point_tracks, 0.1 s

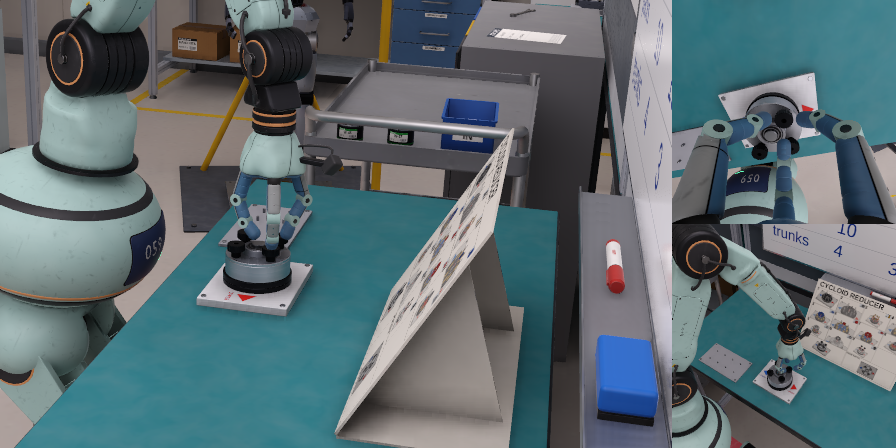R -91 12 1573, -5 94 34, -81 16 -56, 34, tips 0 -25 147, 21 12 147, -22 12 147. Base. Camera 656, 5 -94 -34
0: (272.3, 149.7, 1.532)
1: (285.8, 228.7, 1.588)
2: (253.6, 235.1, 1.558)
3: (0.000, -0.025, 0.147)
4: (0.021, 0.012, 0.147)
5: (-0.022, 0.012, 0.147)
base: (0.000, 0.000, 0.000)

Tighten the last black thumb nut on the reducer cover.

0: (272.8, 122.0, 1.520)
1: (294.3, 201.0, 1.583)
2: (245.6, 210.0, 1.538)
3: (0.000, -0.039, 0.147)
4: (0.033, 0.019, 0.147)
5: (-0.034, 0.019, 0.147)
